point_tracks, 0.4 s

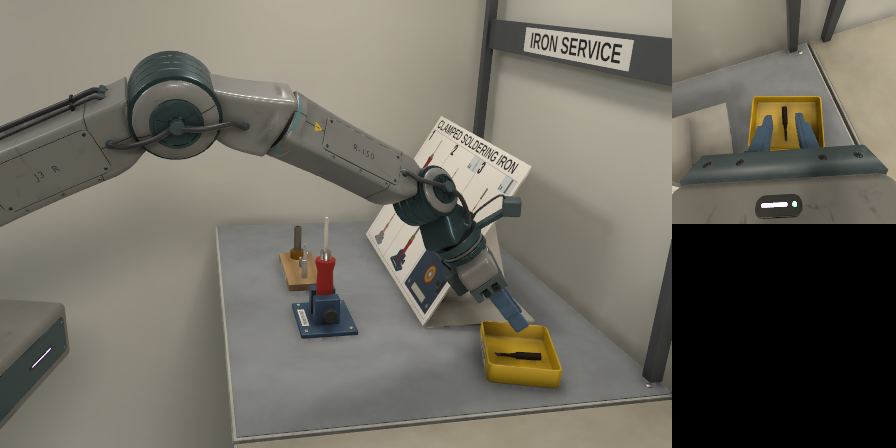R 256 131 939, 61 75 24, -4 33 -94, 32. Camera 504, 3 -94 -33
0: (466.5, 251.9, 0.910)
1: (509.9, 305.9, 0.963)
2: (517.7, 322.8, 0.914)

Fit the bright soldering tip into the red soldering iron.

0: (419.5, 194.8, 0.927)
1: (452.3, 255.0, 0.990)
2: (460.6, 268.8, 0.941)
